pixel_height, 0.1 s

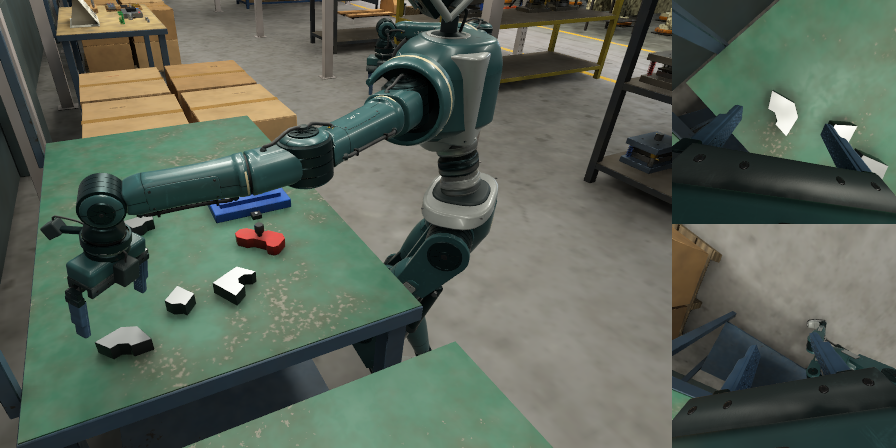R 169 494 1644, 1 100 1, 97 0 -26, 70. L -358 533 578, -18 98 4, 40 3 92, 110. Base. Camera 632, 1 54 84, 100 -1 0

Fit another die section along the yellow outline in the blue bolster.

R381091138 L113307094499500500465 B500500500
